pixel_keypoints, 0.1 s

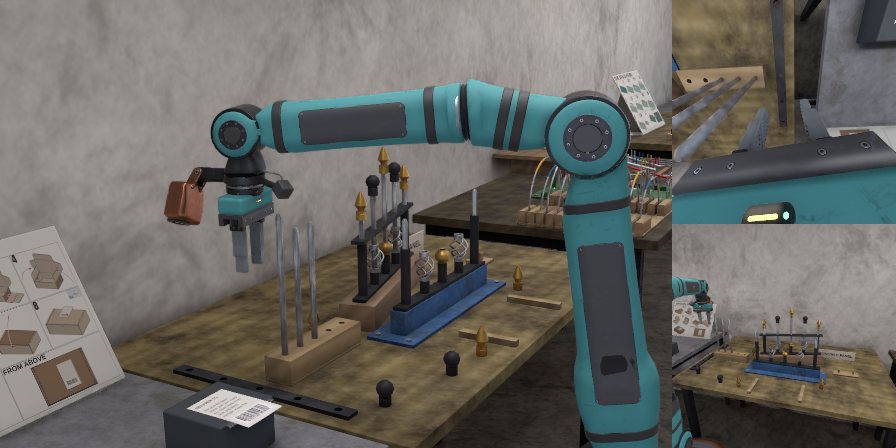R -148 63 1477, 4 97 23, -39 23 -89, 44. Base. Camera 1410, -3 -97 -23

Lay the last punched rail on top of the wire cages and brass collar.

R408511511422603510402619513 B500500500
